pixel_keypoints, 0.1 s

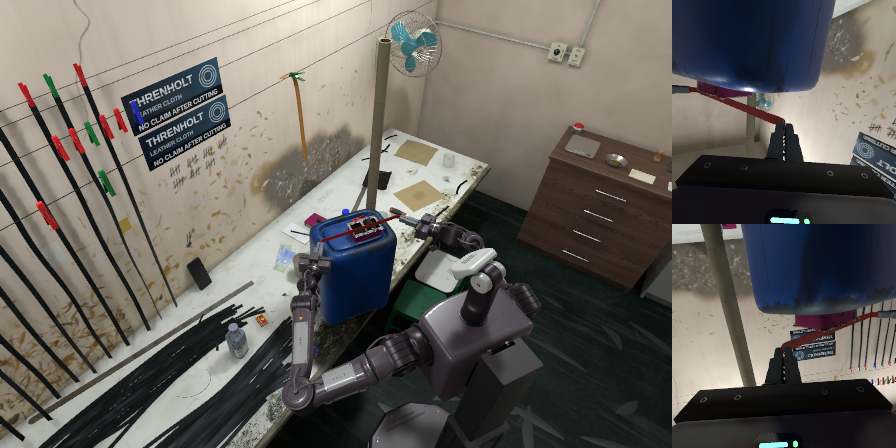R 269 -20 1734, -86 -32 39, -51 57 -65, 2. L -60 84 1621, 17 -65 74, -99 -9 14, 2. Base. Camera 1706, 1 -72 -69

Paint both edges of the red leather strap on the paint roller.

R600502506572486504571488508 L485562506489527505492528506 B500500500
